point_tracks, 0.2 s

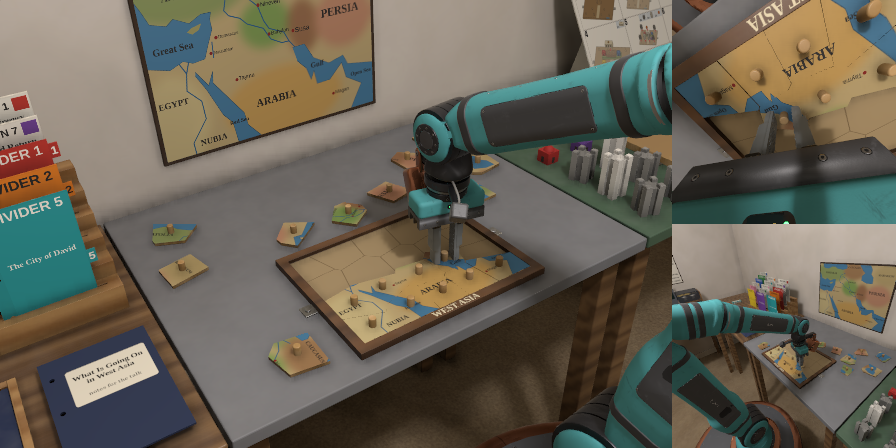R 179 49 1137, 6 83 55, -95 21 -22, 22. Camera 702, -6 -83 -55
0: (445.7, 190.0, 1.071)
1: (455.3, 249.7, 1.142)
2: (431.7, 255.3, 1.132)

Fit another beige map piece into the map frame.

0: (445.8, 186.6, 1.068)
1: (457.2, 246.4, 1.139)
2: (430.1, 252.8, 1.128)
